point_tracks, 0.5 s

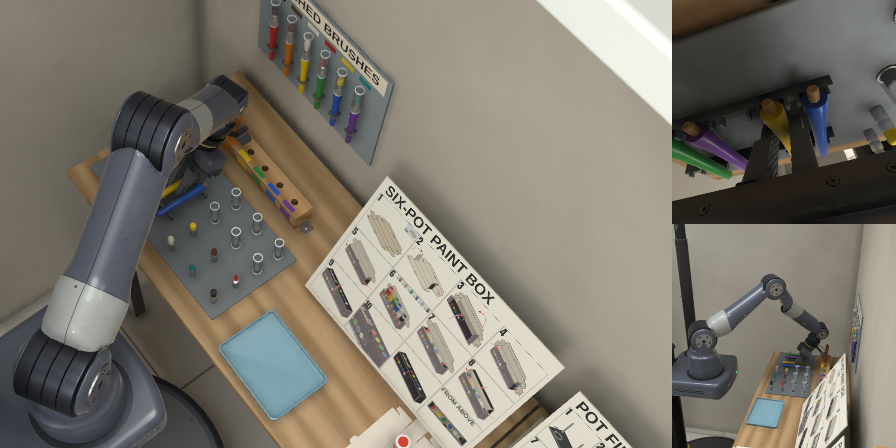R -305 -77 1666, -48 65 59, 64 72 -28, 14. Base. Camera 1509, 11 -44 -89
0: (201.3, 139.4, 1.596)
1: (171.9, 177.1, 1.671)
2: (182.2, 189.5, 1.662)
base: (0.000, 0.000, 0.000)

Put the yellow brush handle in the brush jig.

0: (200.5, 125.3, 1.548)
1: (177.9, 165.8, 1.632)
2: (184.1, 173.3, 1.626)
